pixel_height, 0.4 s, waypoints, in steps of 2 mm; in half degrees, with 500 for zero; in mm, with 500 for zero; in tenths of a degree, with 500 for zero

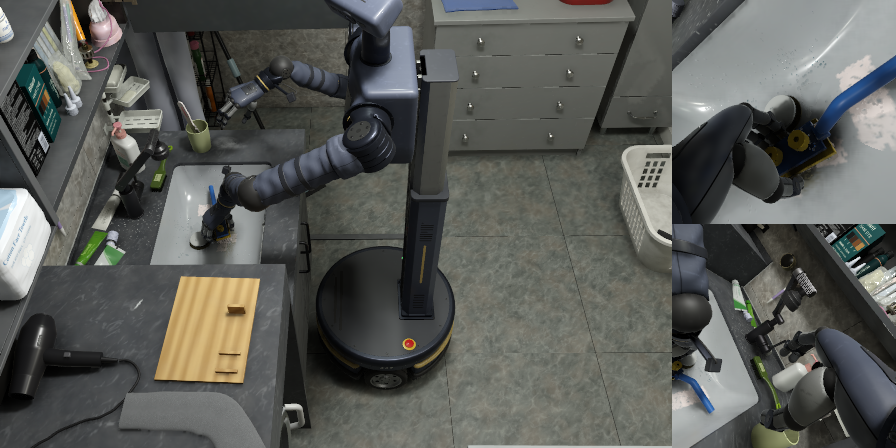R -363 1305 1519, -49 87 -8, -66 -43 -61, 72, tips 15 3 124, 24 90 125, 6 90 125, -10 40 66, -21 39 60. L -431 1609 1329, 15 99 0, 95 -15 27, 47, tips 15 -15 125, 21 -77 126, 4 -77 125, -13 -77 121, -28 -79 110. Base. Camera 2323, -3 77 64, 100 3 0

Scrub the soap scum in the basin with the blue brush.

R233120509500499501499t500501500i500500500m500500500r500500500l500500500 L221230357500500500483t501487498i500508499m500504499r500502500l500507500 B500500500
